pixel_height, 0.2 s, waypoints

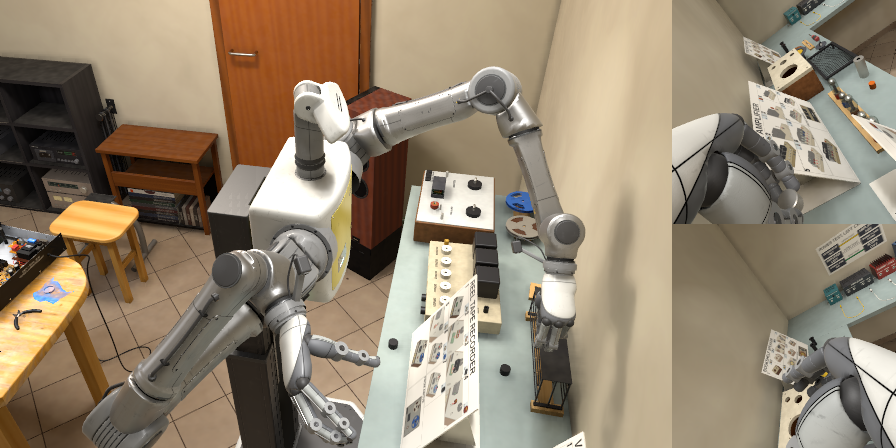R 28 696 505, 88 39 -28, -36 16 -92, 104, tips 9 -10 133, 25 112 135, 7 113 135, -11 113 131. L 429 944 825, 0 100 0, 12 0 99, 12, tips 16 -36 134, 26 -65 135, 6 -63 135, -11 -47 61. Base. Camera 1305, -1 61 79, 100 1 0

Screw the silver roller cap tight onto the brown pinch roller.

R360396608t500500500 L541338360500500500488t501484494i498510496m500506498r500500500 B486518500
